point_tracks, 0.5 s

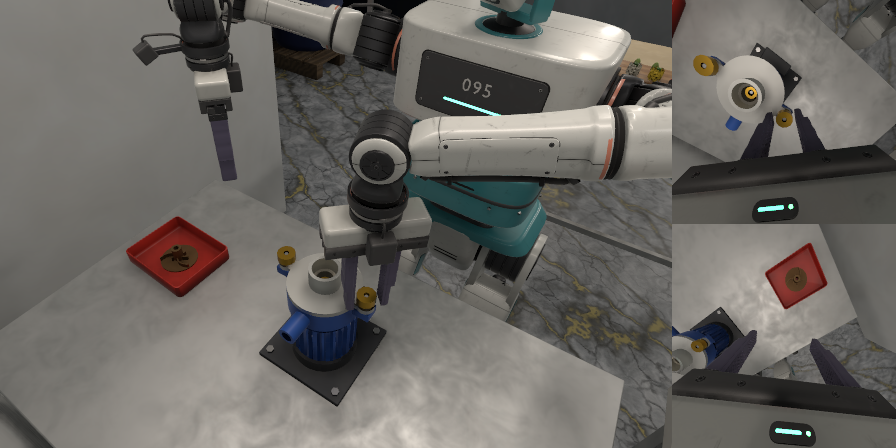R -196 -123 757, -2 72 69, -27 -67 69, 100. L 44 106 620, -2 72 70, 98 -11 15, 39. Base. Camera 708, 2 -72 -69
0: (213.0, 90.9, 0.674)
1: (228.2, 173.9, 0.715)
2: (222.2, 136.2, 0.798)
10: (371.6, 238.8, 0.537)
11: (384.6, 292.7, 0.625)
12: (345.1, 298.4, 0.616)
base: (0.000, 0.000, 0.000)

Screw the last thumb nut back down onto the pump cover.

0: (212.9, 91.0, 0.674)
1: (228.0, 174.0, 0.715)
2: (222.1, 136.3, 0.798)
10: (372.4, 238.5, 0.537)
11: (369.3, 291.1, 0.626)
12: (361.6, 300.1, 0.614)
